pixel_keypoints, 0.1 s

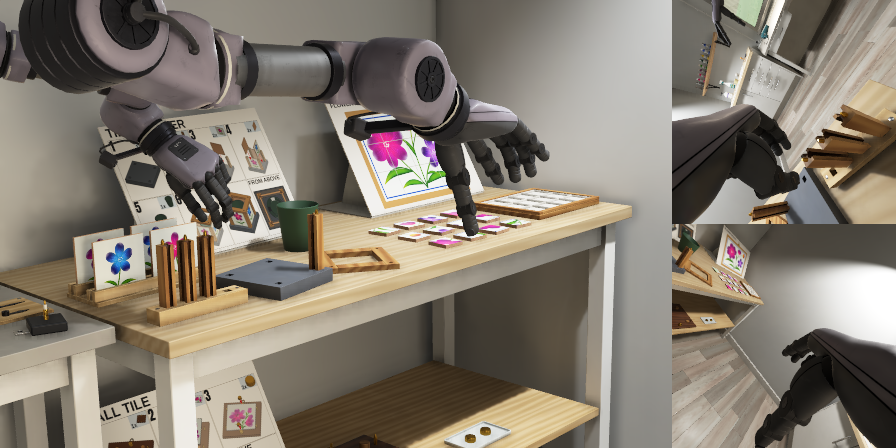R 171 -29 1171, 37 85 37, 44 -51 74, 96, tips 15 -12 123, 26 105 124, 5 106 125, -16 106 122, -40 102 103. L -205 -12 1699, 35 79 50, -70 -13 70, 32, tips 15 -23 124, 23 -70 125, 5 -70 125, -11 -40 66, -27 -38 59. Base. Camera 494, -3 -98 -21

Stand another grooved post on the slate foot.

R615318500634499500668423500t500500500i500500500m500500500r500500500l500500500 L335415497357501498377508496t500500500i500499500m500499500r500500500l500500499
